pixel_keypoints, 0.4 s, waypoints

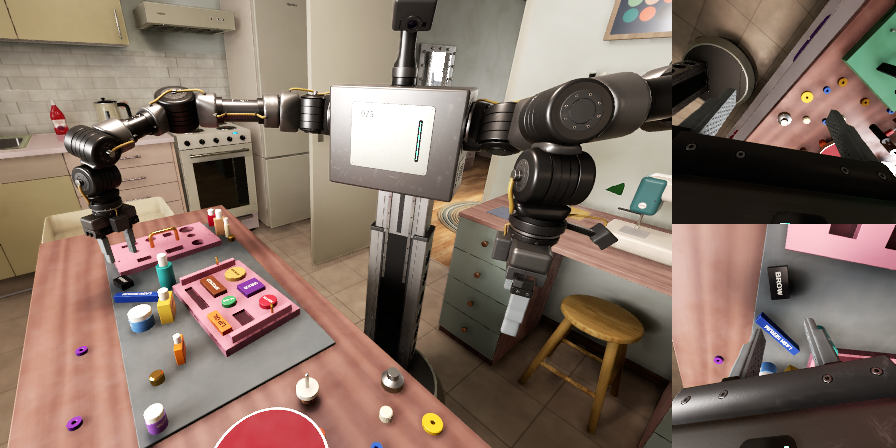R -570 77 856, -1 90 43, 44 -38 82, 48. L 280 126 515, -1 90 43, -46 38 -80, 110. Base. Camera 1413, 2 -90 -43

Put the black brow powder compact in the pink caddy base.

R272510553269577550298558549 L693518499 B500500500
